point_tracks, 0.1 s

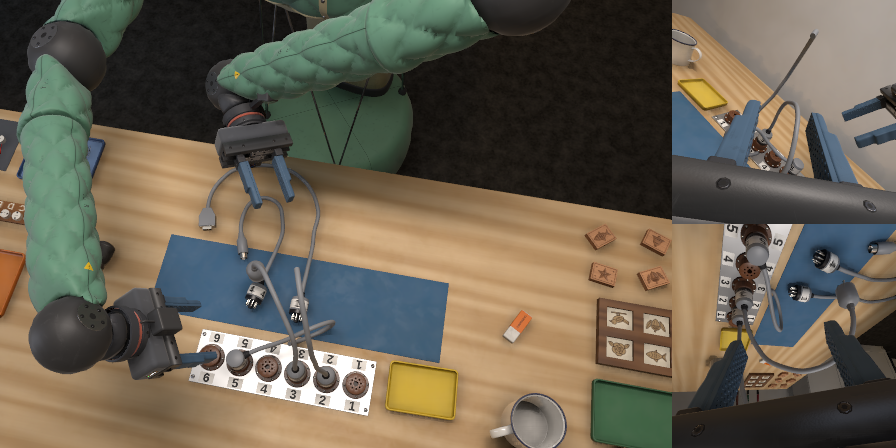R -200 157 857, 51 14 85, -37 -86 36, 70. L -98 -43 909, 35 89 -31, -89 21 -41, 42. Camera 1863, 0 -38 -93
0: (131.6, 332.2, 0.755)
1: (206.6, 359.5, 0.841)
2: (189.1, 302.5, 0.873)
10: (248.0, 130.3, 0.946)
11: (252.5, 199.1, 0.896)
12: (290.1, 191.6, 0.922)

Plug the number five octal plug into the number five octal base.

0: (129.7, 325.1, 0.734)
1: (207.6, 351.7, 0.821)
2: (187.5, 294.4, 0.852)
10: (248.3, 130.1, 0.946)
11: (252.8, 198.9, 0.896)
12: (290.4, 191.3, 0.922)
